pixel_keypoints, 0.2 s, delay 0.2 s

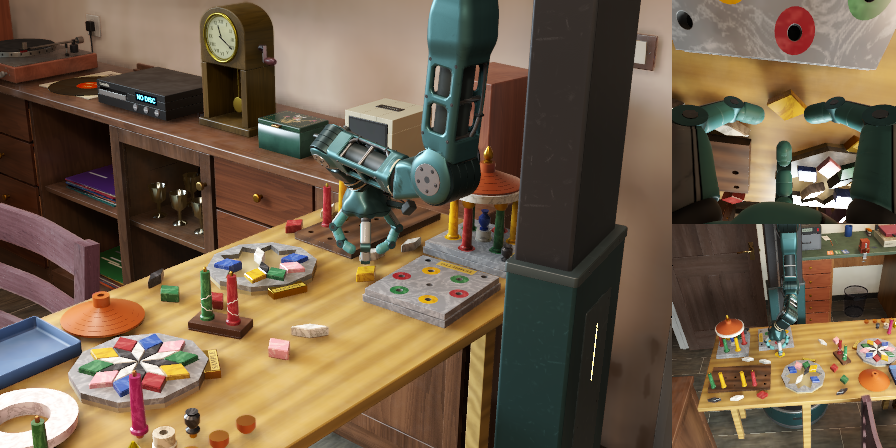R 57 63 1835, 0 93 37, -89 17 -43, 47, tips 0 -31 136, 28 16 137, -28 16 137. Base. Camera 1615, 0 -93 -37

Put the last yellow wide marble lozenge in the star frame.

R530469500547551500513562499t500501500i500500500m500500500 B500500500
